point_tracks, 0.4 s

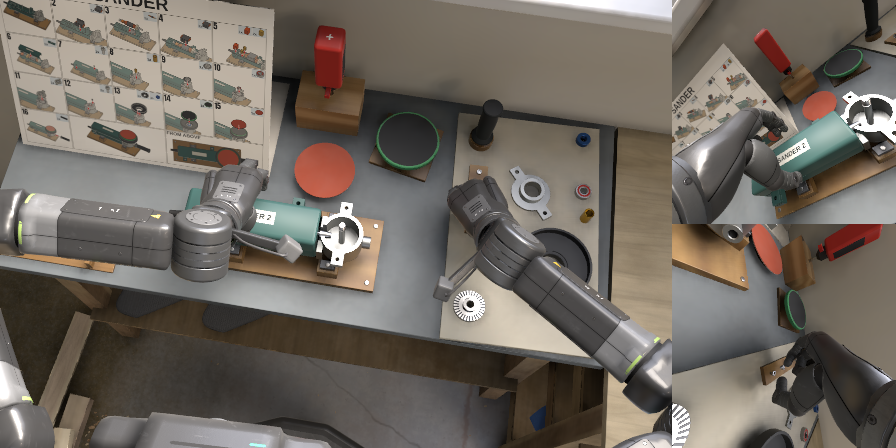R 226 -10 1191, 35 12 93, -53 -79 30, 8, tips 17 30 107, 18 63 108, 6 43 74, -10 40 66, -22 39 60. L -124 -20 1106, 1 26 96, -17 95 -26, 67, tips 15 -5 124, 24 -88 126, 6 -88 125, -10 -41 66, -22 -40 59. Base. Camera 1143, 0 -36 -93
0: (462.9, 206.1, 1.079)
1: (483.0, 223.4, 1.187)
2: (472.5, 209.5, 1.195)
3: (0.017, 0.030, 0.107)
4: (0.018, 0.063, 0.108)
5: (0.006, 0.043, 0.074)
6: (-0.010, 0.040, 0.066)
7: (-0.022, 0.039, 0.060)
10: (239.5, 183.3, 0.990)
11: (244.1, 237.5, 1.095)
12: (256.2, 181.2, 1.118)
13: (0.015, -0.005, 0.124)
14: (0.024, -0.088, 0.126)
15: (0.006, -0.088, 0.125)
16: (-0.010, -0.041, 0.066)
17: (-0.022, -0.040, 0.059)
base: (0.000, 0.000, 0.000)

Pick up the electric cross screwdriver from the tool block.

0: (462.9, 206.0, 1.080)
1: (483.1, 223.5, 1.187)
2: (472.5, 209.4, 1.195)
3: (0.017, 0.030, 0.106)
5: (0.006, 0.044, 0.075)
6: (-0.010, 0.040, 0.065)
10: (239.1, 181.4, 0.985)
11: (243.6, 236.6, 1.089)
12: (256.0, 179.1, 1.112)
13: (0.015, -0.003, 0.125)
14: (0.023, -0.091, 0.126)
15: (0.006, -0.089, 0.126)
16: (-0.010, -0.041, 0.067)
17: (-0.021, -0.039, 0.059)
